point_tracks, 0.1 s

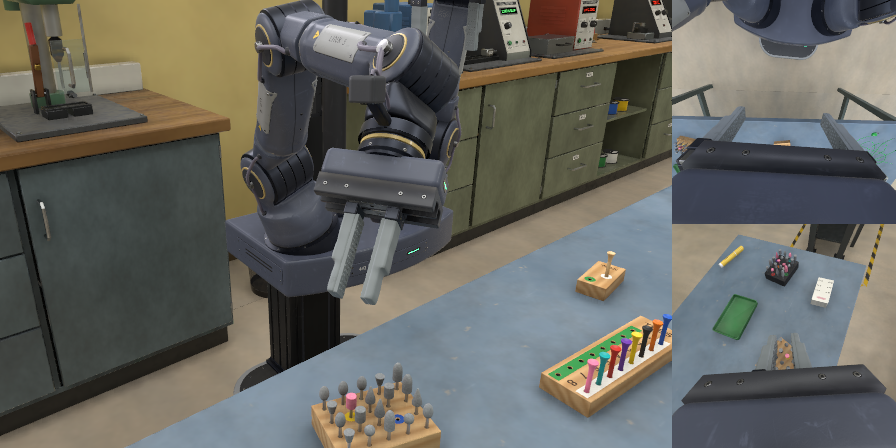R 16 54 520, -27 91 -32, -92 -15 35, 20. L 178 -289 965, 0 92 40, 81 -23 54, 110. Camera 420, 0 -92 -39
0: (387.6, 164.0, 0.559)
1: (375.3, 288.9, 0.513)
2: (332.7, 280.2, 0.527)
10: (451.0, -36.6, 0.917)
11: (472.4, 41.8, 1.000)
12: (415.6, 47.3, 0.929)

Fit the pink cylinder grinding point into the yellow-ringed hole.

done
